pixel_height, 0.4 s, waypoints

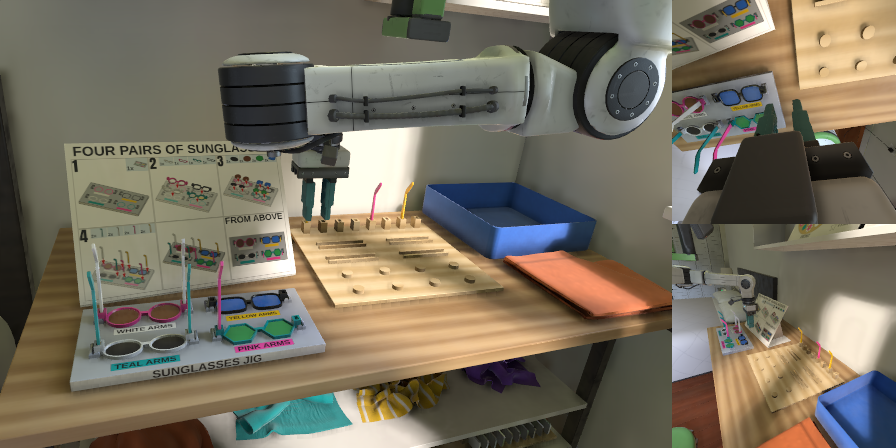R -7 319 845, 0 100 0, 94 0 34, 25. Base. Camera 508, 3 37 93, 100 -9 0

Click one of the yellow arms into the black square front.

R340196185502501501500 B500500500
